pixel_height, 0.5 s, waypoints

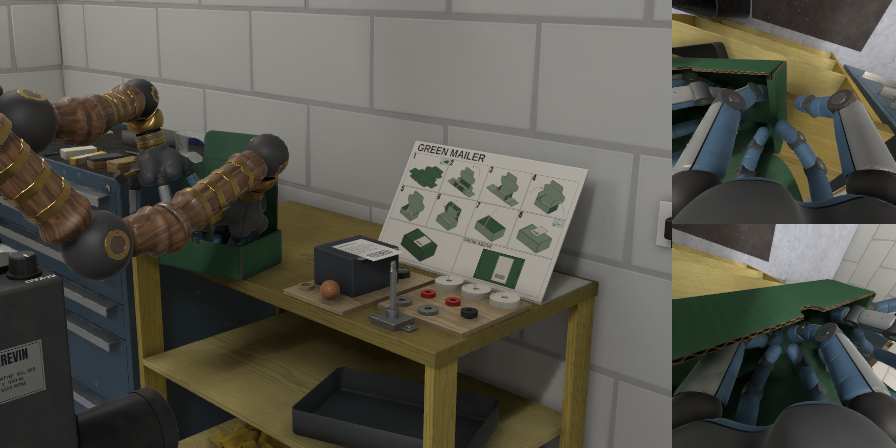R -250 547 1774, -42 79 44, -14 -54 83, 16, tips 0 -16 176, 20 0 178, 0 19 179, -19 0 179. L -342 515 1823, 23 97 -4, -95 21 -23, 61, tips 0 34 179, 46 6 186, 1 -46 183, 3 0 153. Base. Camera 573, 0 27 96, 100 0 0

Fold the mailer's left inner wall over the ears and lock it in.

R216259005497500500539t500460513i500500500m500500500r482490506 L175230052495500493501t500500500i497501498m500500500r487499512 B500500500
